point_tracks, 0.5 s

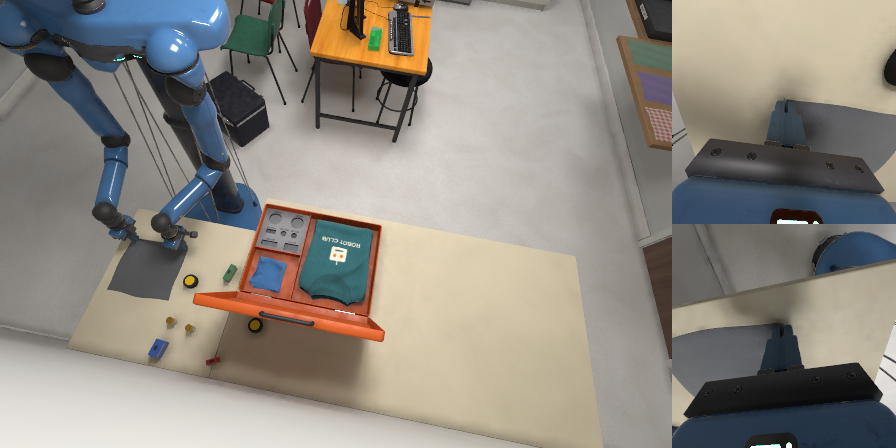R -882 59 1424, -6 46 88, 19 -87 46, 3. L -662 100 1416, -6 46 89, -19 86 -46, 3. Base. Camera 1377, 5 -43 -90
0: (118.4, 223.8, 1.318)
1: (131.6, 238.8, 1.419)
2: (134.1, 234.2, 1.429)
10: (171.9, 234.2, 1.310)
11: (181.4, 248.4, 1.411)
12: (183.5, 243.7, 1.422)
base: (0.000, 0.000, 0.000)

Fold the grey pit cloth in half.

0: (124.7, 211.2, 1.343)
1: (137.2, 227.1, 1.443)
2: (139.8, 222.0, 1.455)
10: (177.6, 221.3, 1.335)
11: (186.7, 235.7, 1.437)
12: (188.4, 231.7, 1.447)
